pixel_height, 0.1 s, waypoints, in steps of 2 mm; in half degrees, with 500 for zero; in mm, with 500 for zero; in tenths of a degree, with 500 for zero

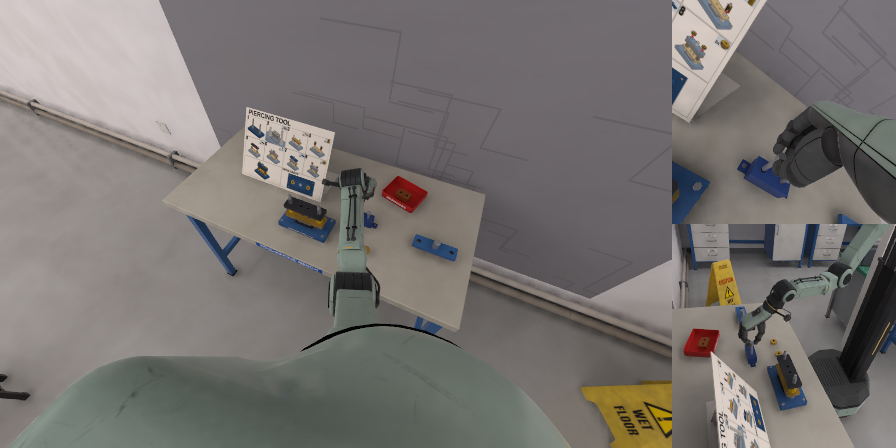R 86 796 685, 0 100 0, 44 0 90, 7, tips 20 44 148, 31 70 149, 8 70 149, -13 50 70. Base. Camera 1713, 0 81 59, 100 0 0

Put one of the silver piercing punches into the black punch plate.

R354193480500500500493t502514495i498492497m500493497r500500498 B500500500
